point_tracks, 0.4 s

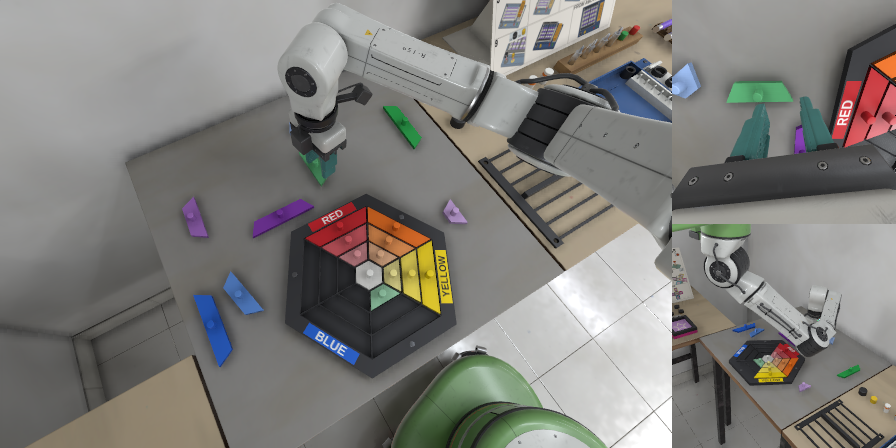R -30 -120 647, 1 42 91, 66 68 -32, 38. Base. Head -45 66. Camera 608, 0 -41 -91
0: (315.8, 118.6, 0.538)
1: (310.2, 152.8, 0.657)
2: (329.1, 171.0, 0.638)
base: (0.000, 0.000, 0.000)
head: (-0.785, 1.151)

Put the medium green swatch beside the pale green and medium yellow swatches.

0: (308.8, 110.5, 0.563)
1: (306.4, 142.9, 0.683)
2: (320.4, 162.9, 0.663)
